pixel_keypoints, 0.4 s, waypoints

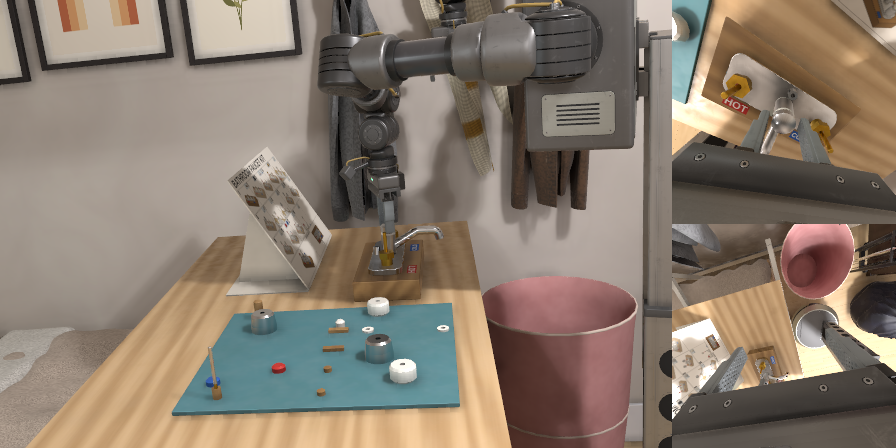R 305 -378 1887, 11 96 26, 98 -6 -16, 110. L 113 1 1659, 10 96 27, -18 -25 95, 41. Base. Camera 575, -10 -96 -26

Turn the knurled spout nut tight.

R616203500 L545421500537499491562500509 B500500500
